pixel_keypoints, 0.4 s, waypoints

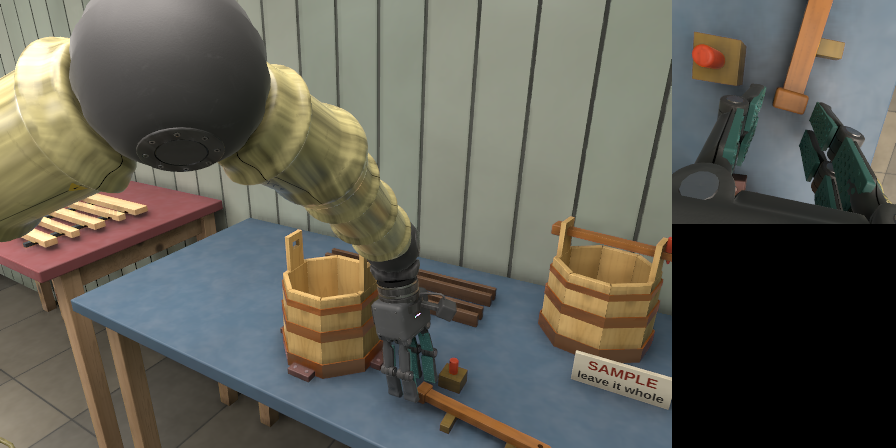R 124 250 785, 18 95 24, -65 30 -70, 46. Camera 563, -3 -93 -37

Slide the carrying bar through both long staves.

R563628502580719489568738513
